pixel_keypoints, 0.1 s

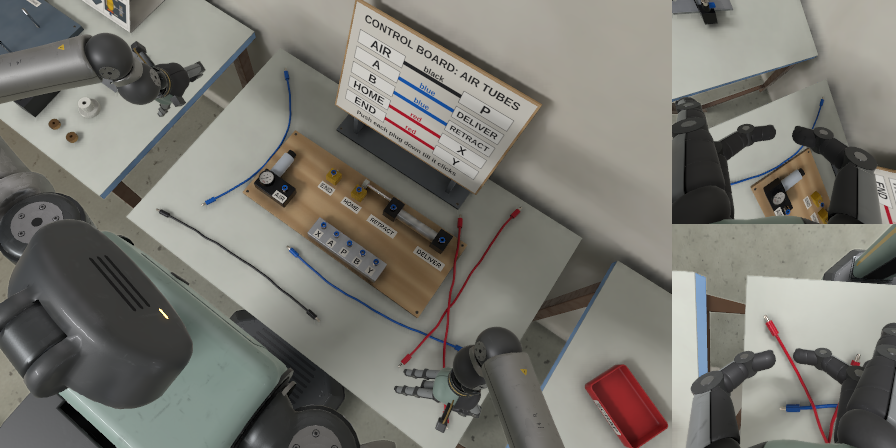R 238 393 1030, -4 59 81, -89 -39 24, 18, tips 0 -18 129, 23 103 129, 0 17 131, -23 98 133. L -346 -329 1094, 8 -30 95, 84 -49 -23, 17, tips 0 18 129, 23 -95 135, 0 -16 131, -23 -95 135. Base. Camera 1182, -1 -30 -95

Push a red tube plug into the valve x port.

R622744514615773513601769507t500500500i500499500r500503497 L329288500t500500500i500496496m500500500r500496496 B500500500
